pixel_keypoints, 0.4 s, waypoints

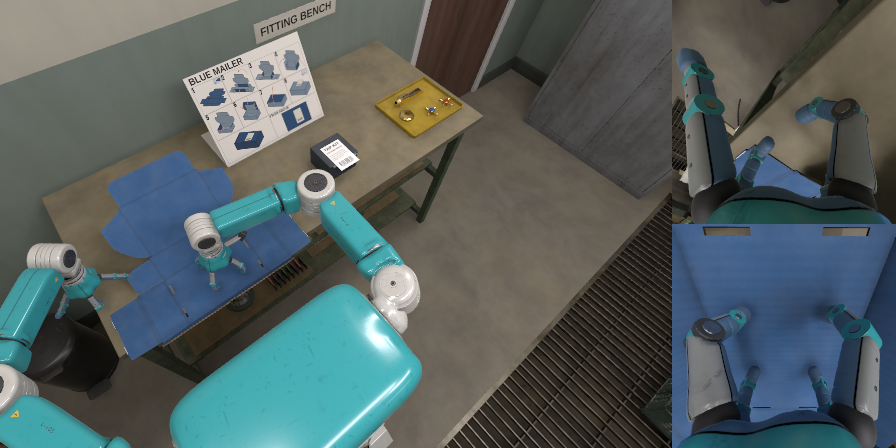R -324 131 1038, -4 53 85, -11 84 -53, 93, tips 0 -53 123, 54 0 123, 0 53 124, -52 0 123. L -645 196 981, -8 56 82, -63 -67 39, 36, tips 0 25 112, 92 0 112, 0 -24 111, -95 0 110. Base. Camera 1820, 3 -52 -85

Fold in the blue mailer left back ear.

R378540512393545509383593514t500500500i493500502m500500500r498500501 L247591483265605487273632483t500501500i503500497m500500500r498500498 B500500500
